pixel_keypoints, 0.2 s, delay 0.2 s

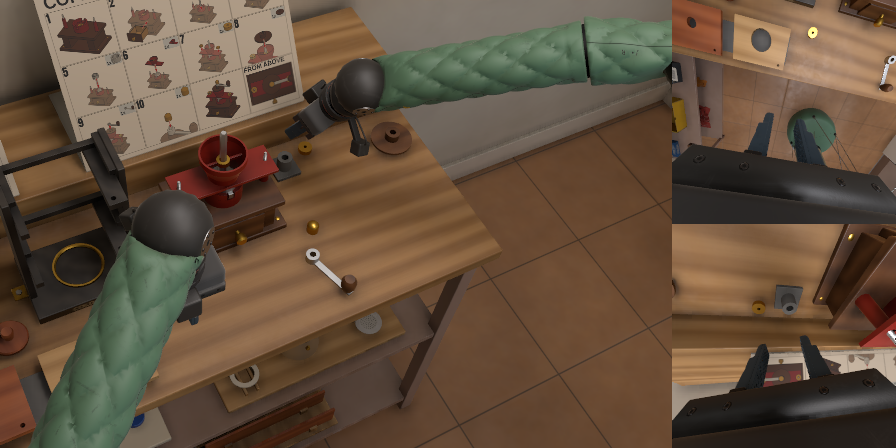R -60 -177 1533, -49 18 85, -65 58 -49, 44. L -205 124 1113, -13 56 82, 87 -33 36, 30. Camera 2065, 12 -56 -82

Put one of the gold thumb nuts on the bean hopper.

R512334555482342546463373545 L339569500
